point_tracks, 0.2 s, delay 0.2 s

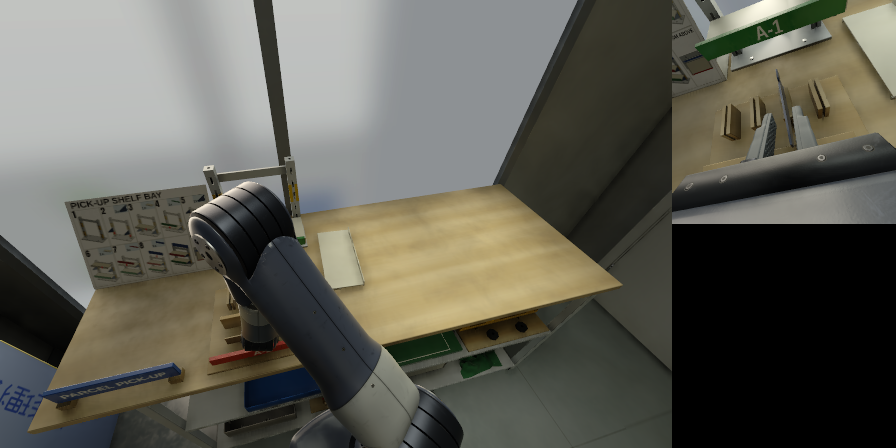R -202 204 796, -19 -12 97, 97 -15 17, 24. Base. Camera 783, 0 -74 -67
0: (263.0, 310.9, 0.679)
1: (258.1, 294.6, 0.792)
2: (273.4, 291.6, 0.800)
base: (0.000, 0.000, 0.000)

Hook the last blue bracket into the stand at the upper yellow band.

0: (265.0, 308.6, 0.716)
1: (259.9, 293.5, 0.829)
2: (274.4, 290.5, 0.837)
